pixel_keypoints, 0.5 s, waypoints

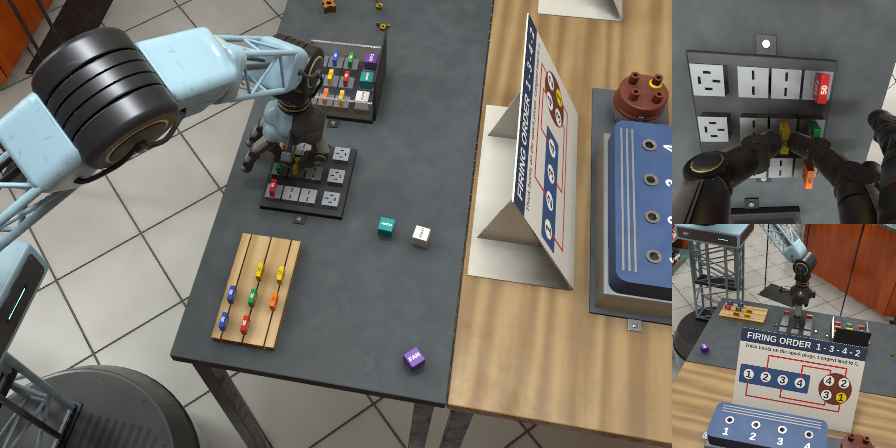R -79 -126 1385, -3 50 87, -98 -17 7, 2, tips 0 -13 175, 30 94 177, 0 12 177, -30 100 174. Camera 1177, -5 -52 -85

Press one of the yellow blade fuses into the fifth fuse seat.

R459355509464412509456409508t500520489i500500500m500469483r500500500
